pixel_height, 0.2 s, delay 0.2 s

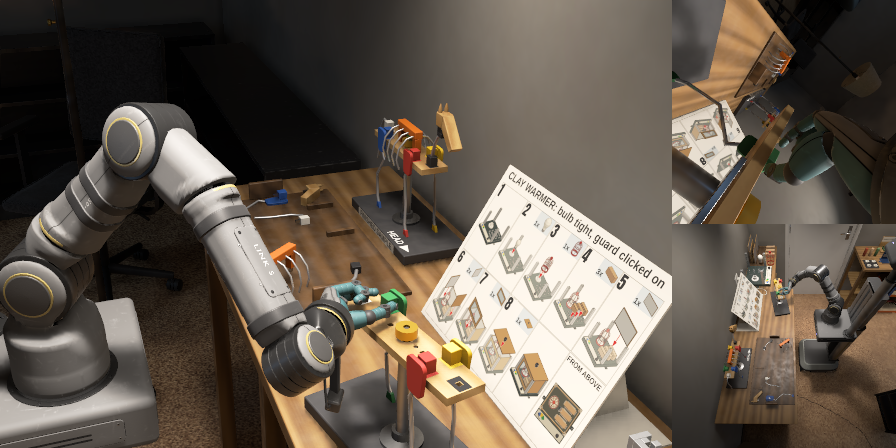R 58 552 900, 84 14 53, -53 -1 85, 17, tips 13 19 104, 13 60 105, 5 37 61. Base. Camera 761, 0 44 90, 100 0 0

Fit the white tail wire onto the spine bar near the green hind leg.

R383282241492515492501t500500500i500500500m500500501 B500500500
